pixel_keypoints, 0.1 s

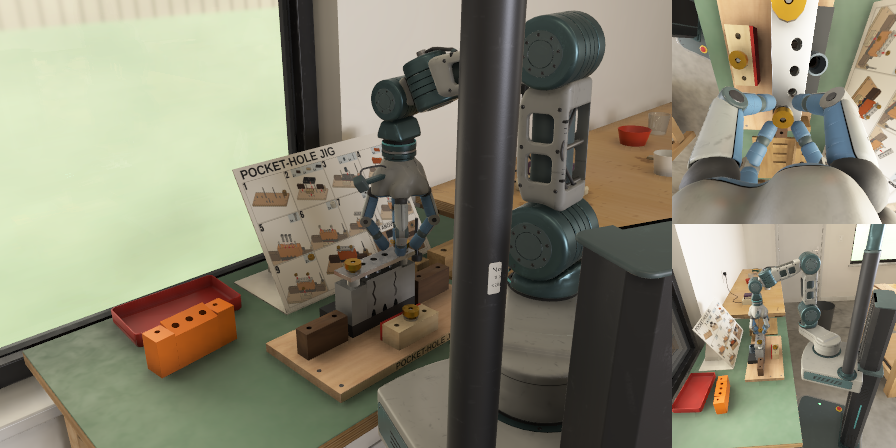R 116 31 1168, 4 93 37, 3 -37 93, 37, tips 0 -28 157, 28 0 157, 0 28 157, -28 0 157. Base. Camera 609, -4 -93 -37

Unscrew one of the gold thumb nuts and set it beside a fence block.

R562430500555532504569515497t500500500i501500500m500500500r501500500 B500500500
